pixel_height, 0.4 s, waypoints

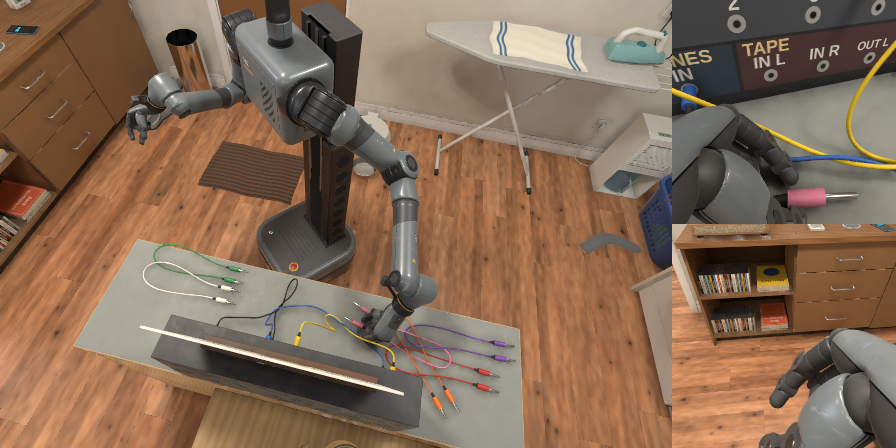R -622 907 880, -22 83 -51, -79 16 60, 11, tips 17 27 124, 25 65 125, 6 44 75, -13 40 67. L 132 1058 302, -50 83 24, 22 -15 96, 7, tips 17 -30 123, 25 -64 124, 6 -44 75, -13 -40 67. Base. Camera 1076, 4 85 52, 100 -5 0

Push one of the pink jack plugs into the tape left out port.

R137137169500500500501t500500500i500500500m500500499r500500499 L361325006500499500495t500495499i500505499m500500498r500500498 B500500500
